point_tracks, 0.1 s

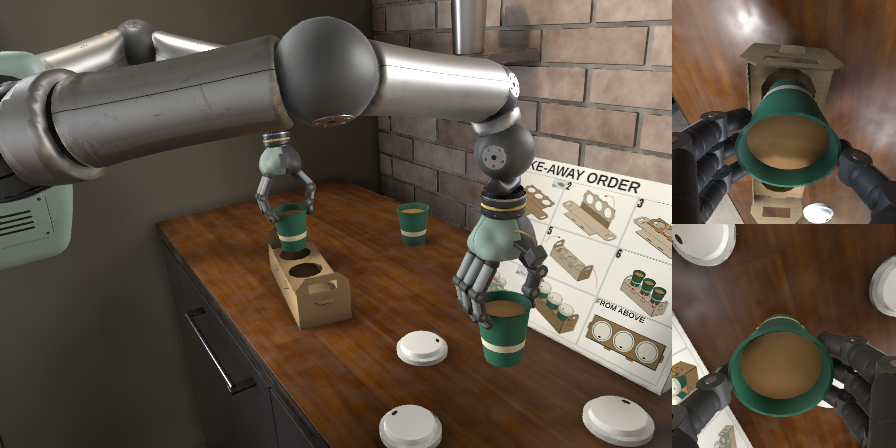R 244 120 792, 9 93 36, -95 19 -24, 69, tips 0 -46 145, 23 35 147, 0 40 147, -23 33 146. L -108 -28 1208, 14 97 18, 95 -18 25, 69, tips 0 47 145, 23 -34 146, 0 -39 147, -23 -33 147. Base. Camera 1452, -8 -93 -36
0: (501.8, 229.2, 0.749)
1: (526.4, 298.0, 0.803)
2: (473.4, 311.4, 0.781)
3: (0.000, -0.046, 0.145)
4: (0.023, 0.035, 0.147)
5: (0.000, 0.040, 0.147)
6: (-0.023, 0.033, 0.146)
10: (278.5, 157.2, 1.186)
11: (306.1, 206.8, 1.219)
12: (267.7, 213.9, 1.197)
13: (0.000, 0.047, 0.145)
14: (0.023, -0.034, 0.146)
15: (0.000, -0.039, 0.147)
16: (-0.023, -0.033, 0.147)
base: (0.000, 0.000, 0.000)

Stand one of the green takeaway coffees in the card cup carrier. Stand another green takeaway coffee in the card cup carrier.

0: (475.5, 198.5, 0.761)
1: (496.9, 269.5, 0.813)
2: (452.6, 279.6, 0.795)
3: (0.000, -0.038, 0.144)
4: (0.023, 0.031, 0.146)
5: (0.000, 0.031, 0.146)
6: (-0.023, 0.030, 0.146)
10: (279.3, 166.7, 1.192)
11: (303.6, 216.4, 1.223)
12: (271.8, 222.5, 1.205)
13: (0.000, 0.038, 0.144)
14: (0.023, -0.030, 0.146)
15: (0.000, -0.030, 0.146)
16: (-0.023, -0.031, 0.145)
